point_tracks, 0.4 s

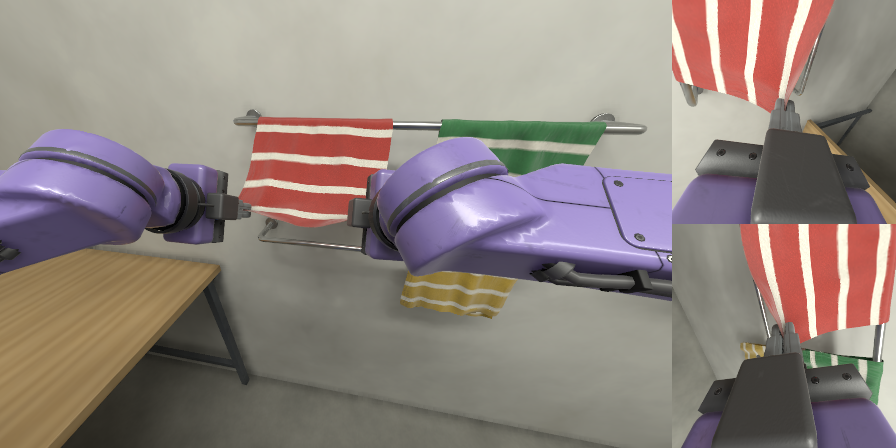R 50 -11 355, -12 -2 99, 9 -100 -1, 6. L -165 -24 385, 14 0 99, -8 100 1, 2. Base. Head 0 30. Camera 1352, 0 -87 -50
0: (395.8, 214.8, 0.236)
1: (365.9, 224.4, 0.355)
2: (367.4, 208.0, 0.355)
10: (182.1, 202.4, 0.267)
11: (238.7, 215.3, 0.385)
12: (239.7, 202.6, 0.385)
base: (0.000, 0.000, 0.000)
head: (0.002, 0.525)

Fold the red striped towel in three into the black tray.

0: (397.0, 207.3, 0.231)
1: (366.4, 219.1, 0.351)
2: (367.7, 203.3, 0.350)
10: (179.2, 195.5, 0.262)
11: (237.5, 210.2, 0.381)
12: (238.4, 198.4, 0.380)
